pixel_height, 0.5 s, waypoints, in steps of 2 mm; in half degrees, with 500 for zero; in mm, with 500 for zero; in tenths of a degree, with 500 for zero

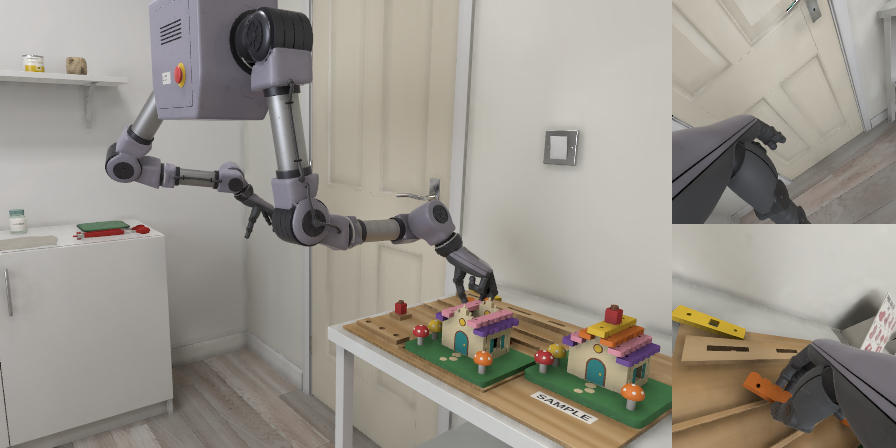R 321 395 1141, 1 100 0, 99 -1 -13, 17, tips 15 33 124, 22 65 125, 5 66 125, -12 42 56, -27 39 52. L -236 345 1661, -1 100 0, -80 0 -59, 96, tips 15 12 123, 26 -105 124, 5 -106 125, -16 -106 122, -40 -102 103. Base. Camera 1237, 0 18 98, 100 -1 0

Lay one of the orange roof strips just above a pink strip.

R476267468501539499485t501507498i500496499m500498499r500501500l500500500 L263232446 B500500500
